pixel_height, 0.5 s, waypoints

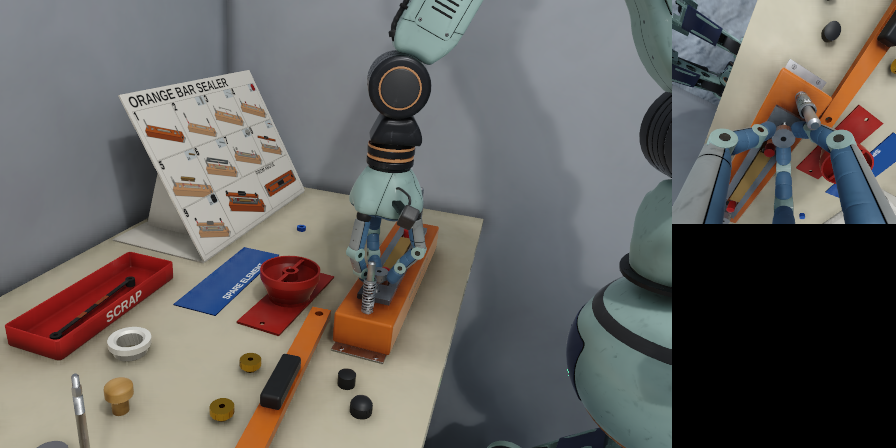R 82 346 674, 1 100 0, -95 1 32, 20, tips 0 -19 146, 15 9 147, -16 9 146. Base. Camera 437, 3 38 92, 100 -7 0

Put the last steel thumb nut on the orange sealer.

R376275083500500500485t500509496i488492494m512494494 B500500500
